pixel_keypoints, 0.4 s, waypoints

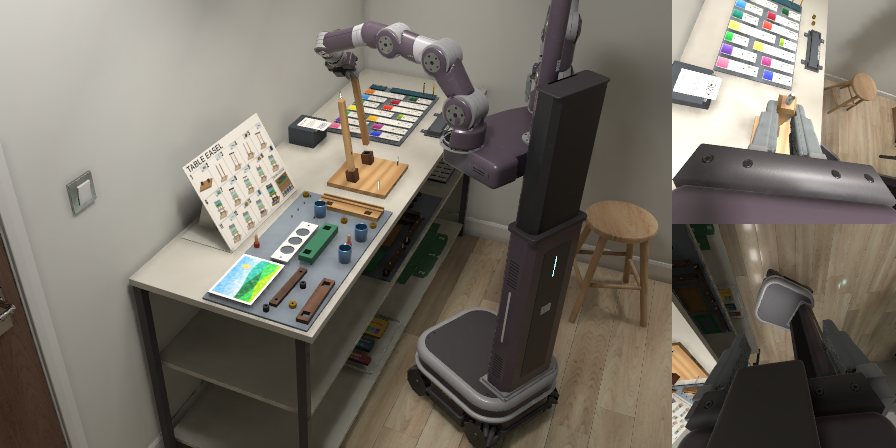R 722 -434 2527, -3 91 42, 95 16 -28, 94. L 56 -514 2479, 40 24 88, 90 9 -43, 19. Base. Camera 2112, 0 -83 -56

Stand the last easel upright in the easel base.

R709263500687311500720317500 L501255501518277503513278499 B500500500
